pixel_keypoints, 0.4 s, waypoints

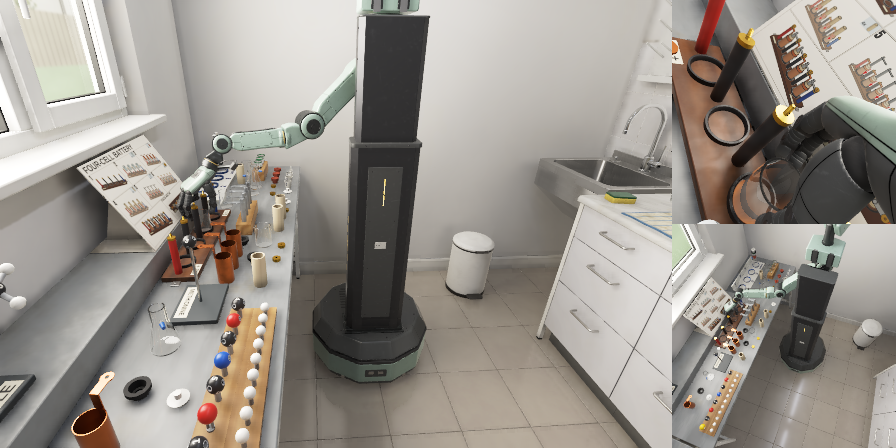R -499 -43 1307, -2 90 44, -73 29 -62, 63, tips 20 14 149, 31 96 150, 8 97 150, -13 50 73. Base. Camera 627, 1 -90 -44

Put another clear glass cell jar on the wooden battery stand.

R361411501378454503353463498t500495500i500506500m500505500r500499507 B500500500
